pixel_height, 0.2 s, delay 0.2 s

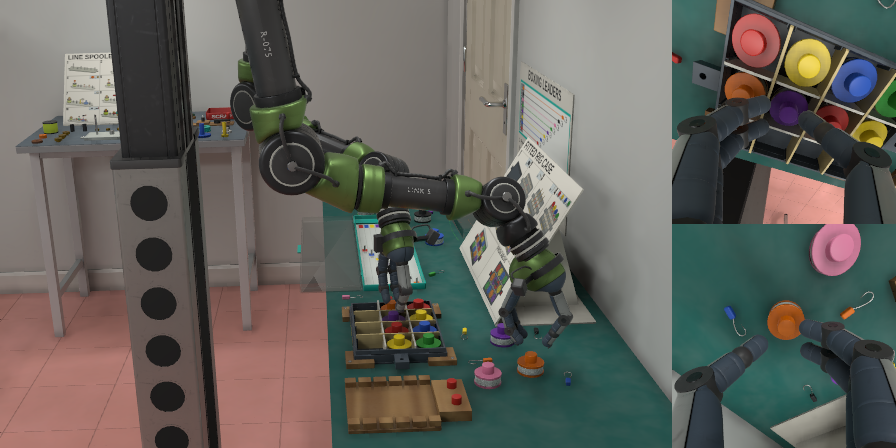R 313 653 1342, 0 100 0, -88 0 48, 28, tips 0 -23 145, 12 22 147, -12 22 146. L 95 658 1520, -1 100 4, 28 4 -96, 25, tips 0 22 145, 12 -20 147, -12 -21 146. Base. Camera 721, -1 32 95, 100 3 0

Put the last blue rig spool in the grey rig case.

R533334068t500500500i500500500m500500500 L406268078499500499502t500501500i500499500m500498500 B500500500
